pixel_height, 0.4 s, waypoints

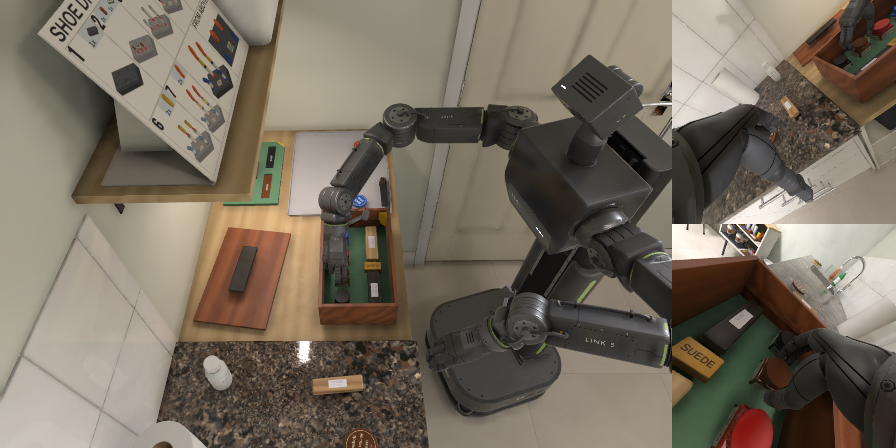R -18 1029 664, 0 100 -4, -3 -4 -100, 46, tips 12 10 104, 20 69 105, 5 69 106, -8 34 56, -18 33 50. L 216 898 373, 0 100 0, 100 0 3, 81, tips 13 10 103, 18 -89 104, 3 -90 105, -11 -90 102, -24 -88 86. Base. Camera 1088, -2 78 63, 100 3 0

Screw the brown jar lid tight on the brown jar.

R341271058499447500493t500504500i499495500m500495500r500500500l500500500 L454354190 B500500500
